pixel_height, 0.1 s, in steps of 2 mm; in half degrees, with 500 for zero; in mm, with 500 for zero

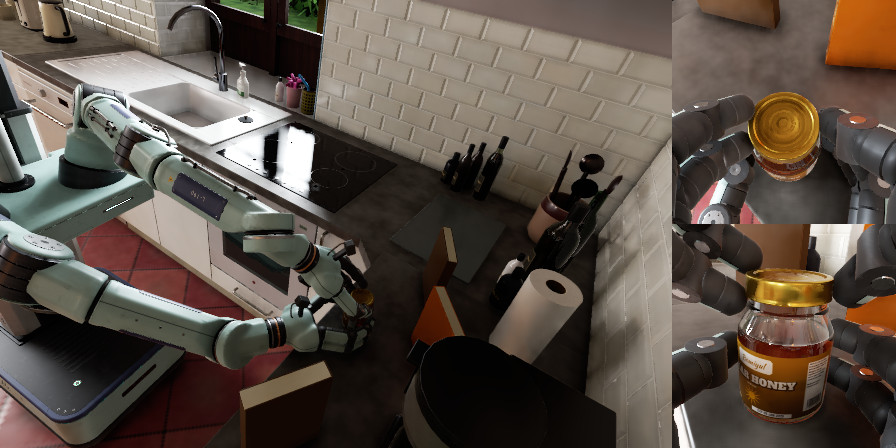R 143 650 539, 91 5 40, 40 -1 -91, 55, tips 0 -39 176, 15 38 178, -15 38 178. L 140 594 538, 70 69 19, 26 0 -97, 46, tips 0 36 176, 15 -30 177, -15 -34 178. Camera 1508, 9 60 80, 99 -15 0

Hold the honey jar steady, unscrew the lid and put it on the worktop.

R356312429501500500485t500529491i500477494m500477494 L359296457500501500499t500499499i500499500m500500500
